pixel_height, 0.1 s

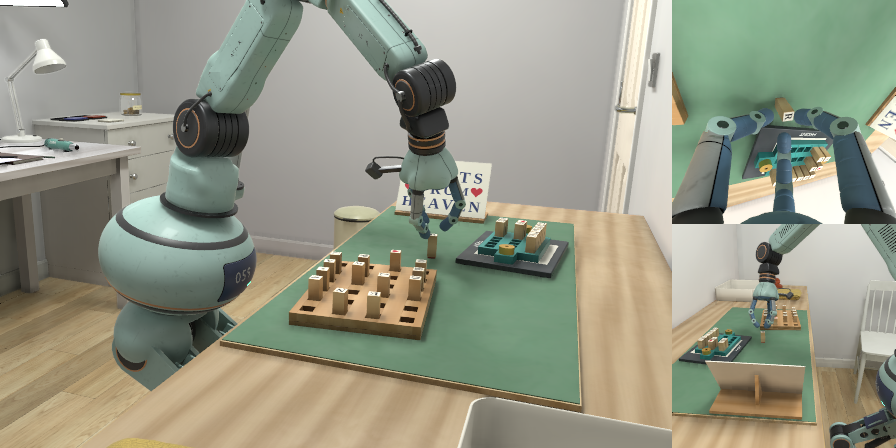R 173 271 1094, 15 93 33, 54 -35 76, 28, tips 0 -22 147, 19 11 146, -19 11 147. Base. Camera 345, 1 24 97, 100 -3 0

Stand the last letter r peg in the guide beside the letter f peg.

R431222075486512510499t500500500i500500500m500500500
